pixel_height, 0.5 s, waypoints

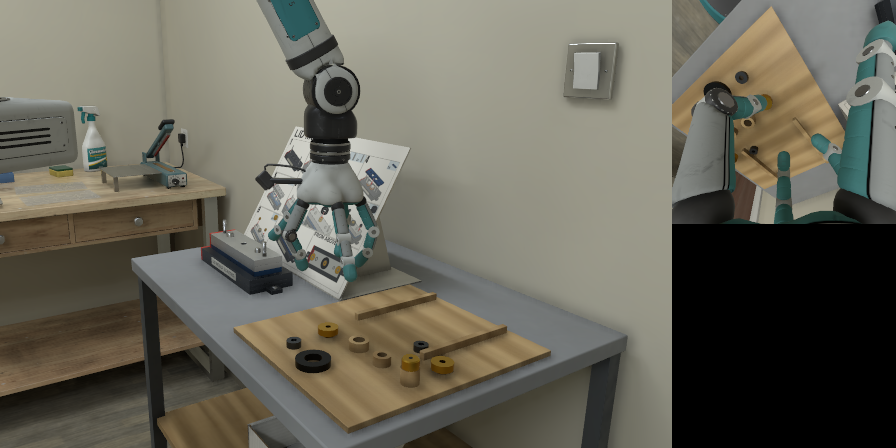R -8 290 887, -1 100 0, 83 0 55, 75, tips 0 -45 146, 111 -36 131, 26 37 147, -27 36 146, -111 -36 131. Base. Camera 413, 0 26 97, 100 -1 0

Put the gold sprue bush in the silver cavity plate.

R395299111499500499499t500501500i501500498m500501500r500500500l497499497 B500500500
